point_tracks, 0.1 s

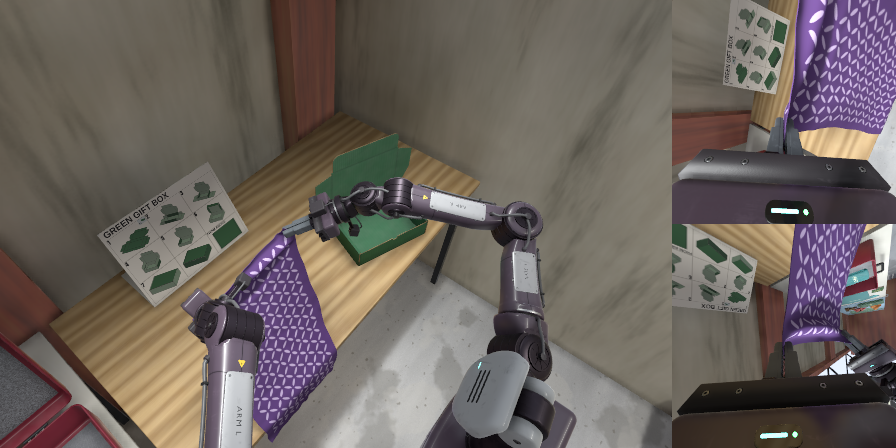R -117 18 1078, -91 37 16, 19 75 -63, 2. L -282 188 945, -38 9 92, 68 70 22, 2. Base. Camera 2073, 1 -64 -77
0: (331.9, 211.8, 1.059)
1: (286.9, 226.8, 1.085)
2: (288.0, 233.6, 1.071)
10: (211.3, 316.2, 0.835)
11: (208.1, 313.6, 0.948)
12: (200.6, 306.9, 0.943)
base: (0.000, 0.000, 0.000)

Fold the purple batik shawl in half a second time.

0: (327.3, 209.7, 1.063)
1: (282.6, 223.9, 1.091)
2: (283.3, 230.2, 1.078)
10: (207.8, 313.2, 0.842)
11: (204.0, 309.6, 0.954)
12: (196.5, 302.9, 0.948)
